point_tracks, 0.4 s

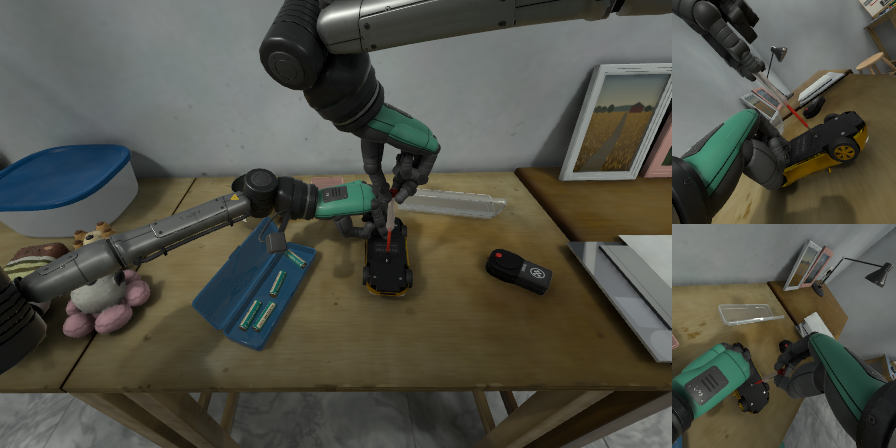R 77 -43 406, 8 78 63, 92 -30 26, 2, tips 15 39 124, 24 57 125, 6 54 125, -10 43 56, -22 41 52. L 83 18 526, 61 55 57, -79 49 37, 0, tips 21 -44 80, 17 -50 125, 6 -44 74, -10 -40 66, -22 -39 60. Base. Head 5 25. Camera 417, -2 -75 -67
0: (395.6, 100.9, 0.331)
1: (384.3, 193.7, 0.403)
2: (398.0, 189.4, 0.409)
3: (0.015, 0.039, 0.124)
4: (0.024, 0.057, 0.125)
5: (0.006, 0.054, 0.125)
6: (-0.010, 0.043, 0.056)
7: (-0.022, 0.041, 0.052)
10: (341.2, 192.4, 0.458)
11: (377.0, 236.0, 0.530)
12: (386.6, 230.7, 0.523)
13: (0.021, -0.044, 0.080)
14: (0.017, -0.050, 0.125)
15: (0.006, -0.044, 0.074)
16: (-0.010, -0.040, 0.066)
17: (-0.022, -0.039, 0.060)
base: (0.000, 0.000, 0.000)
head: (0.081, 0.429)

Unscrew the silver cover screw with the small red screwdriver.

0: (400.7, 114.8, 0.306)
1: (386.2, 202.6, 0.391)
2: (400.0, 198.3, 0.395)
3: (0.017, 0.048, 0.121)
4: (0.023, 0.048, 0.123)
5: (0.006, 0.052, 0.124)
6: (-0.011, 0.043, 0.056)
7: (-0.022, 0.041, 0.051)
10: (341.4, 193.2, 0.460)
11: (376.9, 236.6, 0.532)
12: (386.4, 231.3, 0.525)
13: (0.021, -0.044, 0.081)
14: (0.016, -0.053, 0.125)
head: (0.078, 0.429)
